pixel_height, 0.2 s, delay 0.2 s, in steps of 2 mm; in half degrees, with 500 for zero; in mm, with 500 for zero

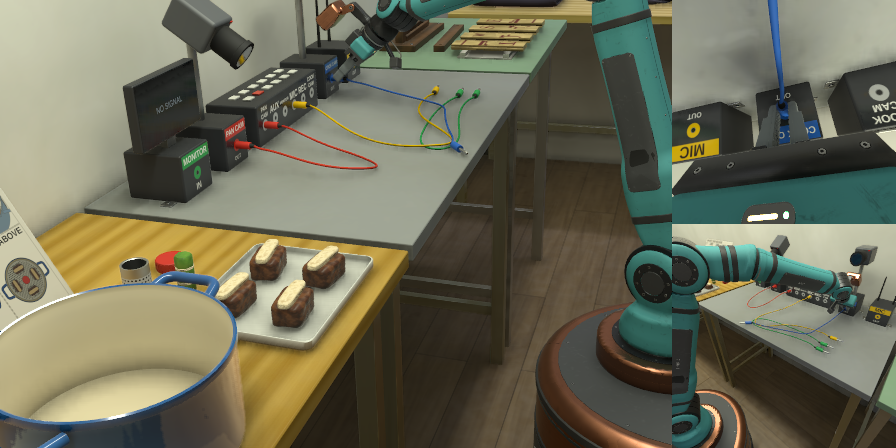R -21 528 2070, -65 72 25, -36 0 -93, 13. Camera 1439, -2 41 91, 100 6 0

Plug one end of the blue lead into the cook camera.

R338074455500500501517
